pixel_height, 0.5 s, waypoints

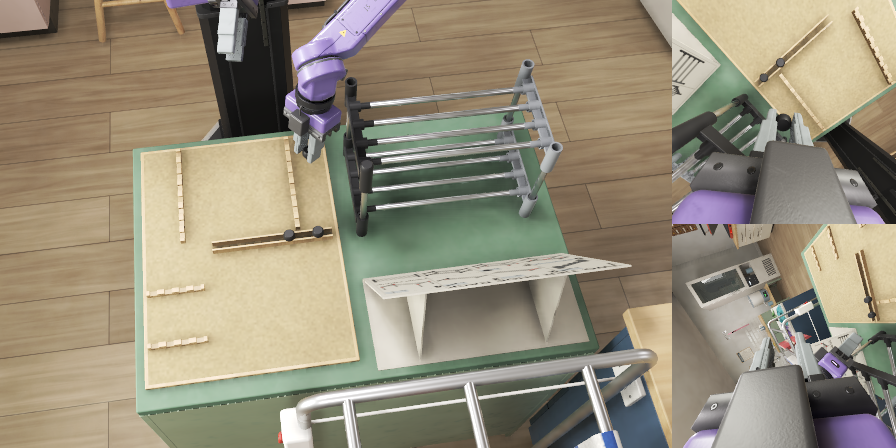R -172 944 842, -10 42 -90, 20 90 39, 32. L -46 1136 769, -11 98 -15, -74 2 67, 22. Base. Camera 1357, 1 88 47, 100 -1 0

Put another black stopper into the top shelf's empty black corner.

R230049413 L345074297504507498478 B500500500
